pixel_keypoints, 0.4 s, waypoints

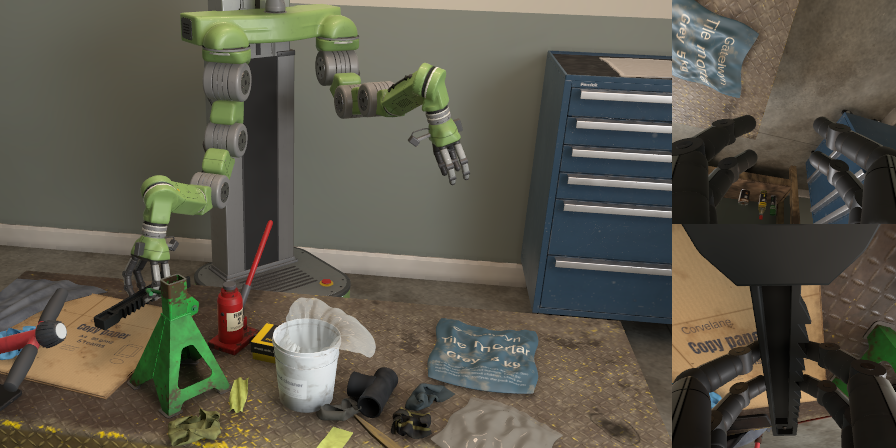R -473 175 1879, -17 98 12, 87 21 -45, 26, tips 19 -23 145, 18 19 145, -18 20 146, -18 -23 146. L 305 -132 1955, 31 85 42, -17 -38 91, 51, tips 18 34 147, 18 -34 147, -18 -34 147, -18 34 147. Camera 1008, 2 -92 -38

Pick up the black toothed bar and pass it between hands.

R344479490326547484338552494t500528487i500467482m500463479r500540479 L605360500612415502622430498t500500500i500500500m500500500r500500500
